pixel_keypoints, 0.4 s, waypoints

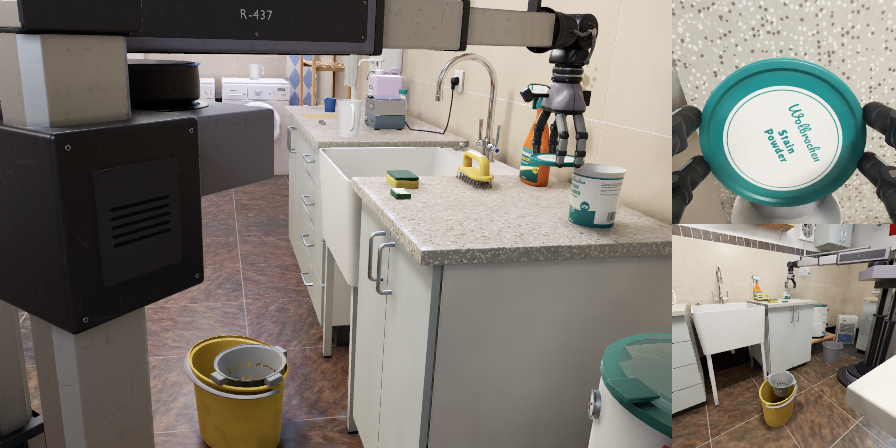R 461 -144 1261, -3 96 29, -8 -30 95, 99, tips 19 -59 147, 18 57 147, -18 57 147, -18 -59 146. Camera 1251, 3 -96 -29

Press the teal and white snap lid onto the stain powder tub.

R762311507766405513742391501t500509501i500482501m500482501r500519501
